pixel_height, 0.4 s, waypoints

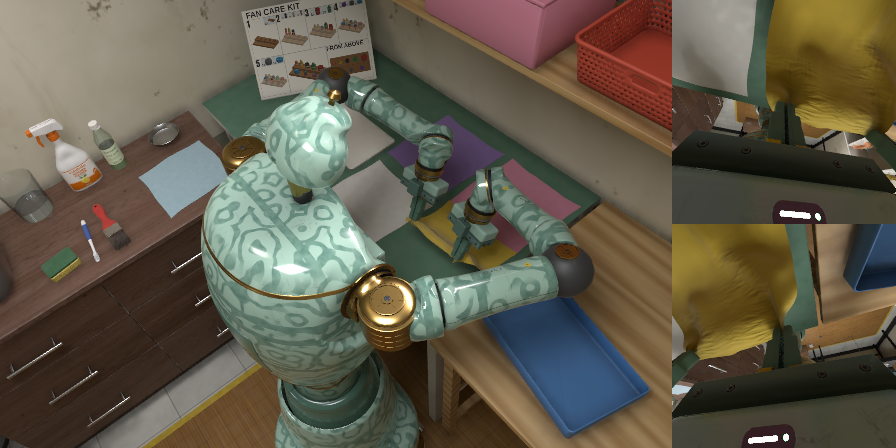R 134 1111 735, -34 92 -20, 49 0 -87, 3. L 44 1113 866, -29 92 -28, 67 -2 -75, 2. Base. Camera 1237, -11 79 61, 99 14 0

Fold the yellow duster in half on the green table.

R443263132497499503502 L399223130499500502499 B500500500
